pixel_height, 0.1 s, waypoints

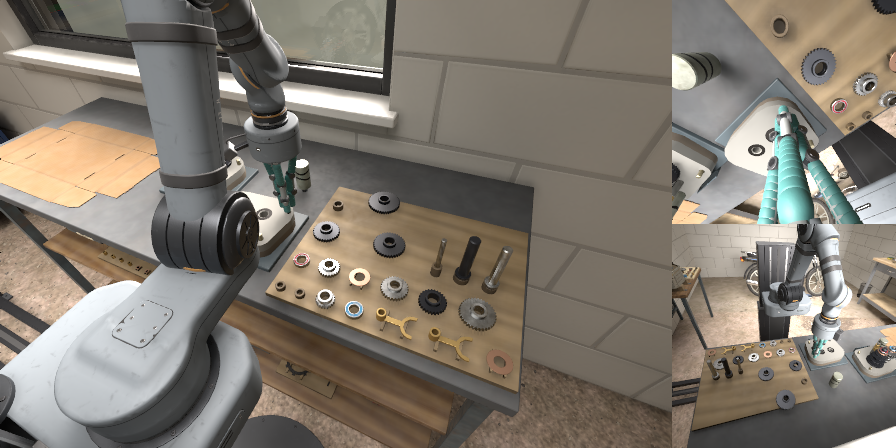R -132 482 557, 0 100 -1, 90 0 -43, 8. Base. Camera 557, -3 70 71, 100 4 0

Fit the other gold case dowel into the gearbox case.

R287206065501500500492 B500500500
